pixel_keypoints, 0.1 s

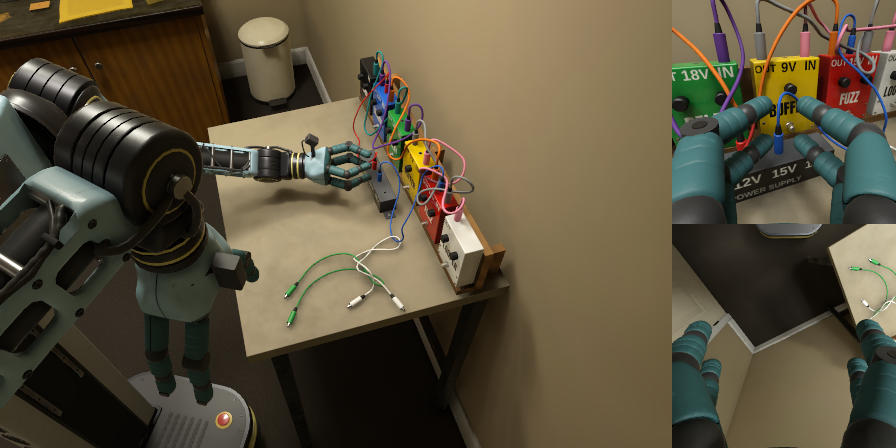R -123 99 494, 4 62 78, 23 -77 60, 112, tips 19 -66 131, 19 66 131, -19 66 131, -19 -66 131. L 65 -130 1118, 100 1 -9, -6 80 -59, 18, tips 19 18 131, 19 -17 131, -19 -17 131, -19 17 131. Base. Camera 888, -4 -62 -78

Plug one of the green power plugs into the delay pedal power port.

R342542501 L471387493517420485523405480t500499500i500501500m500501500r500499500 B500500500
